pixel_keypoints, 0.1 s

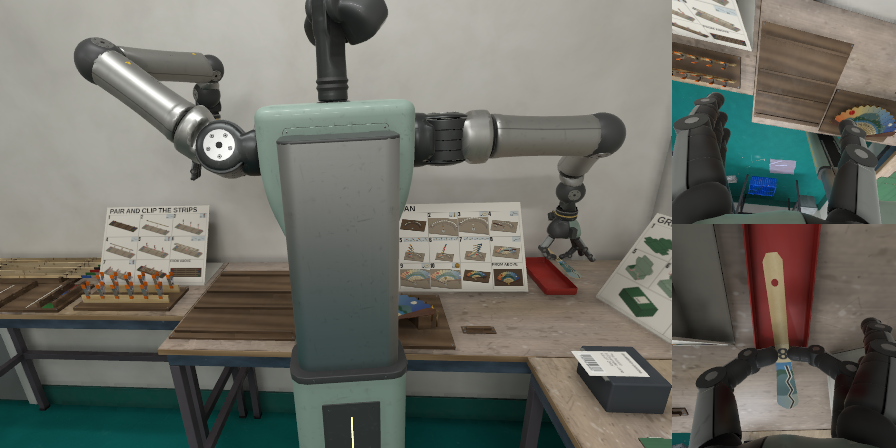R 723 114 1203, 8 91 41, 100 -8 -3, 9, tips 0 -15 130, 23 88 139, 0 11 131, -23 95 136. L -368 -162 1161, 5 94 33, 100 -6 2, 126, tips 0 76 145, 23 -74 147, 0 -74 147, -23 -74 147. Base. Camera 632, -5 -94 -33

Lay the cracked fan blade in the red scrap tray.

R718499536710546536715546536t500503498i500500500m500495497r500500500 L377364500406420500360424500 B500500500
